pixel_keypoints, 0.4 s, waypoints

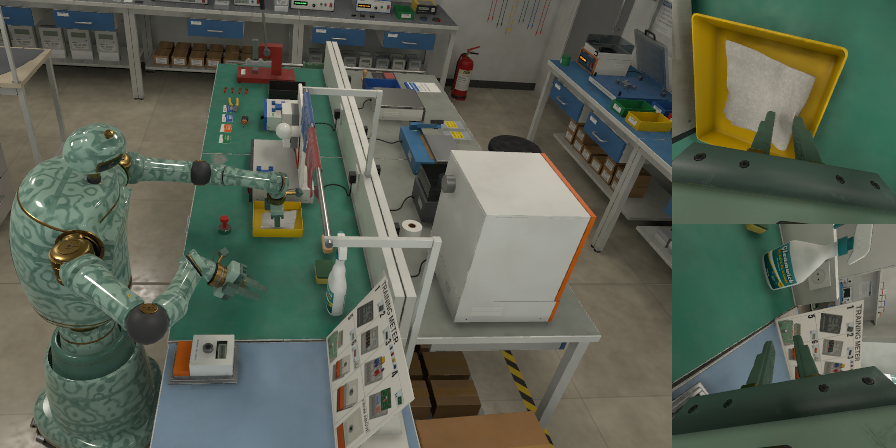R -223 200 1641, 81 41 42, 58 -69 -44, 27. L -224 -13 2141, -7 63 77, 10 77 -63, 26. Base. Camera 2107, 9 -81 -58

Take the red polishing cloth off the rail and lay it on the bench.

R386578500 L427426489432472478431458485 B500500500
